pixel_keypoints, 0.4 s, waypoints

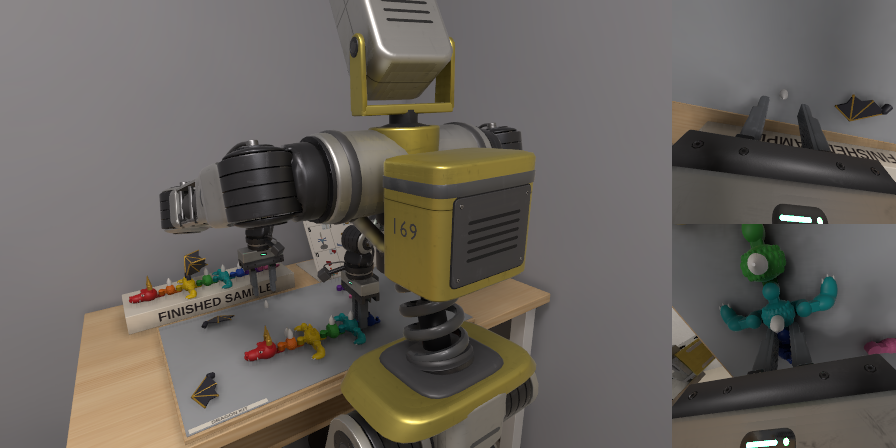R 60 236 931, 4 96 27, -40 -23 89, 16. L -196 177 1045, 5 96 27, -86 18 -48, 39. Base. Camera 516, -4 -96 -27

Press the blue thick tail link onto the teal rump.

R522574499525644506521639491 L424533500 B500500500
